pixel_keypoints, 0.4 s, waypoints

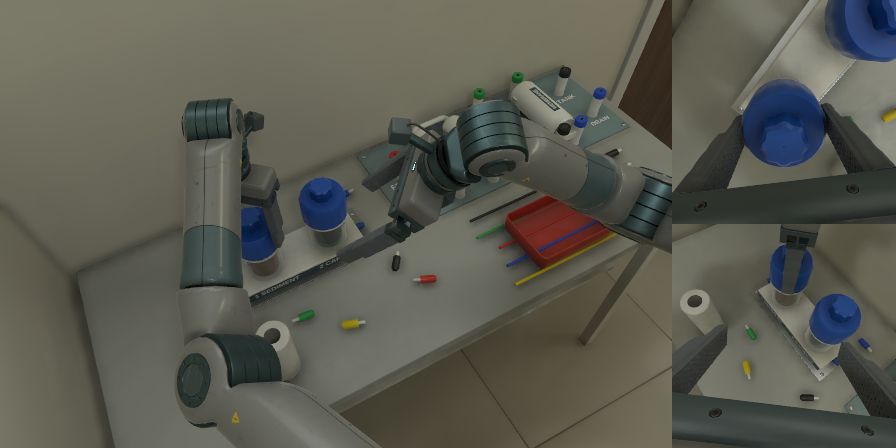R 37 -10 808, -54 34 77, 29 -78 55, 128. L -146 17 945, 9 59 80, 95 18 -24, 84. Base. Camera 893, -9 -59 -80

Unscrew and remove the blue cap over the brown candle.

R576443499 L401444496450520494386501499 B500500500
